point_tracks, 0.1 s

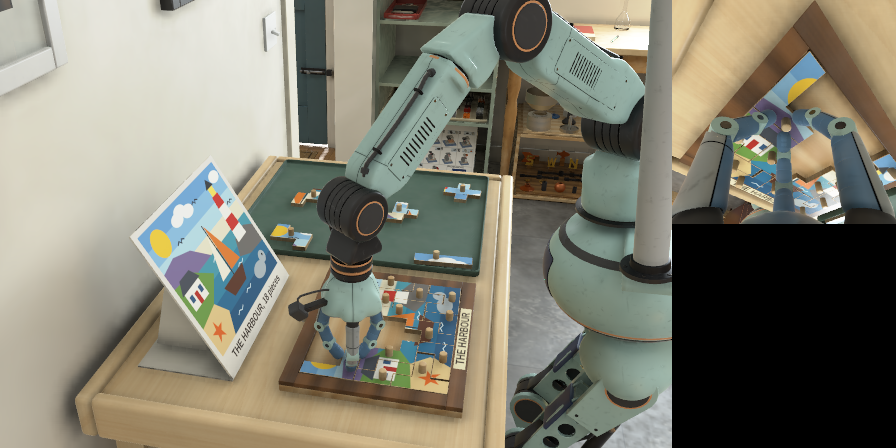R 22 199 1080, 0 88 48, -4 -48 88, 22, tips 0 -19 146, 17 10 146, -17 10 146. Base. Camera 729, -1 -88 -48
0: (350.2, 288.0, 1.023)
1: (350.1, 362.5, 1.062)
2: (348.5, 344.7, 1.099)
3: (0.000, -0.019, 0.146)
4: (0.017, 0.010, 0.146)
5: (-0.017, 0.010, 0.146)
base: (0.000, 0.000, 0.000)

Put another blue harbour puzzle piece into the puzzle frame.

0: (350.2, 284.0, 1.020)
1: (350.1, 358.8, 1.059)
2: (348.5, 341.1, 1.096)
4: (0.016, 0.009, 0.146)
5: (-0.017, 0.009, 0.146)
